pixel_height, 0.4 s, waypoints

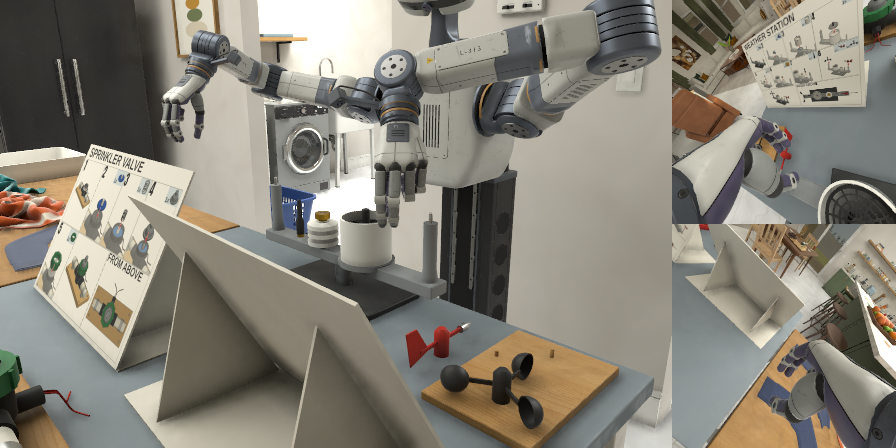R -352 164 1293, 0 100 0, -61 0 -79, 37, tips 15 21 124, 24 73 125, 7 73 125, -10 40 66, -22 39 59. L 74 232 812, 0 100 0, 11 0 99, 38, tips 15 -21 125, 24 -73 125, 6 -73 125, -10 -40 66, -21 -39 60. Camera 417, -1 29 96, 100 3 0

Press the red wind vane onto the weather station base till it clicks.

R187134252500500500501t499499500i501501500r500501500l500500500 L411233166499462500501t500500500i500500500m500500500r500500499l501500500
